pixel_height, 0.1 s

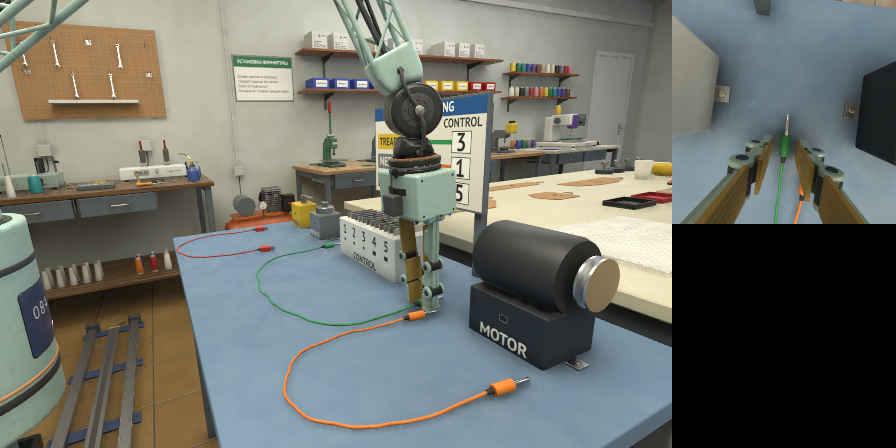R 153 308 664, 7 100 4, 43 0 -90, 36. Camera 334, -1 24 97, 100 4 0

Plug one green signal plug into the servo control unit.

R421294024500500500490
